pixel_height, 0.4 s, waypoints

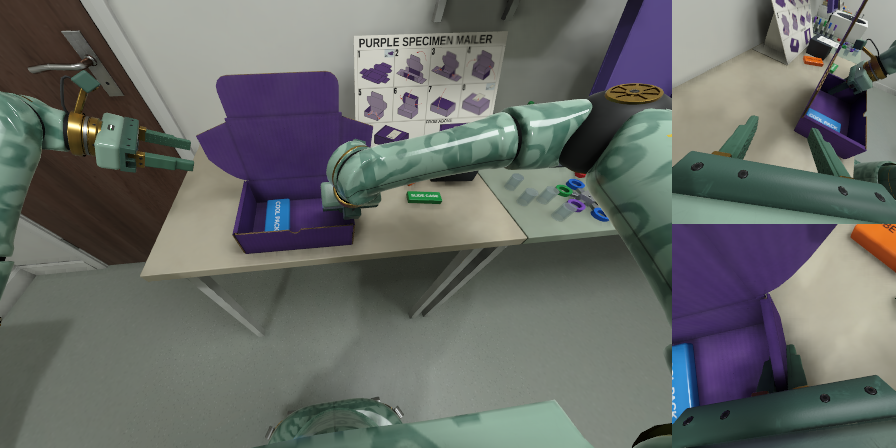R 24 397 361, -4 88 48, 99 -1 10, 9. L -310 274 396, 77 52 38, 44 0 -90, 70. Base. Head -7 52. Camera 421, 0 79 61, 100 0 0

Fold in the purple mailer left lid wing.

R345206024500500500498 L208143149507513484500
